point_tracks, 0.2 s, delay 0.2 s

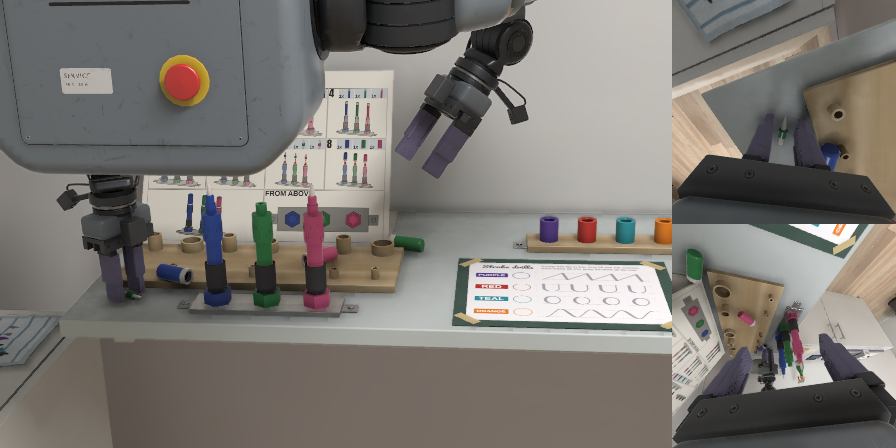R 121 -95 1542, -56 83 8, 31 30 -90, 94. L -314 96 1599, 7 95 31, 62 -28 73, 30. Base. Camera 621, -4 -94 -33
0: (466.0, 87.2, 1.533)
1: (404.3, 147.8, 1.594)
2: (434.7, 166.7, 1.491)
10: (114.4, 210.8, 1.561)
11: (137.5, 281.8, 1.617)
12: (111.8, 292.8, 1.580)
base: (0.000, 0.000, 0.000)

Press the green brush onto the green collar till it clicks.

10: (114.4, 210.7, 1.562)
11: (132.7, 283.8, 1.610)
12: (116.9, 290.6, 1.588)
